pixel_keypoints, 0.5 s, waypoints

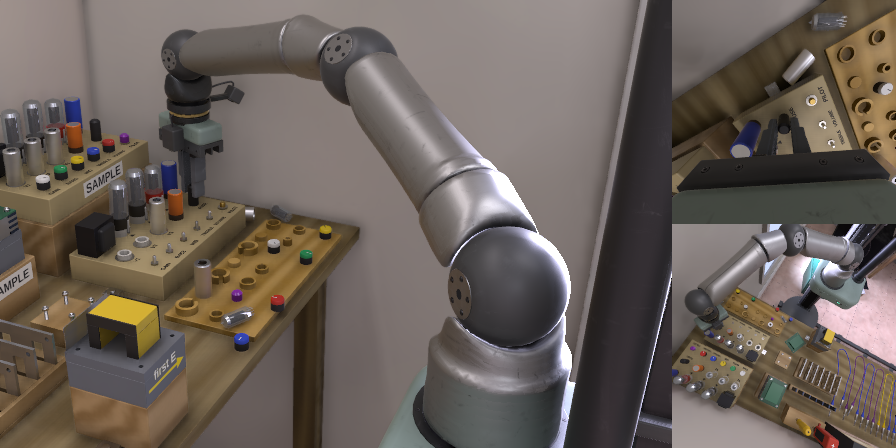R -238 -62 1429, -3 90 44, 71 33 -62, 18. Camera 660, 3 -90 -44

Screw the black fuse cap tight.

R354341500358437502356449498
